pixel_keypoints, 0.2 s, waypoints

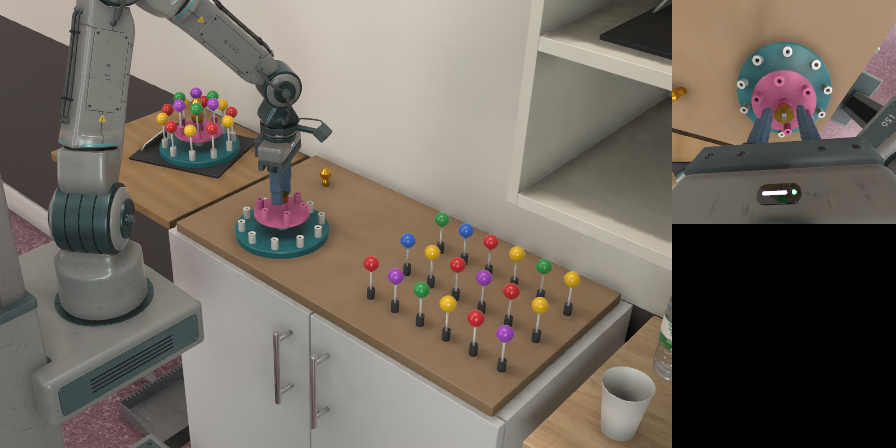R -105 -59 1720, -1 85 53, -28 51 -81, 36. Base. Camera 976, 1 -85 -53

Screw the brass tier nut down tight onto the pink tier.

R443368500442442500447464500
